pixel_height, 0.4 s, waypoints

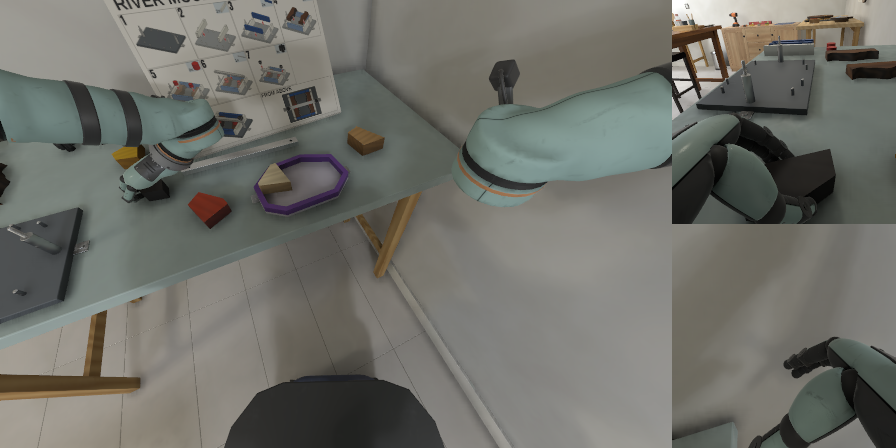R 275 224 303, 13 57 81, 99 0 -15, 81, tips 13 -10 103, 18 89 104, 3 90 105. L -391 345 337, -54 76 35, 55 0 84, 35, tips 13 -14 104, 18 -61 105, 3 -63 105. Base. Camera 367, 0 82 57, 100 -1 0

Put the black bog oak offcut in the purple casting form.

R509147143t500500500i500500500m500500500 L142171058500508501484t501482497i499510498m500508499 B500500500
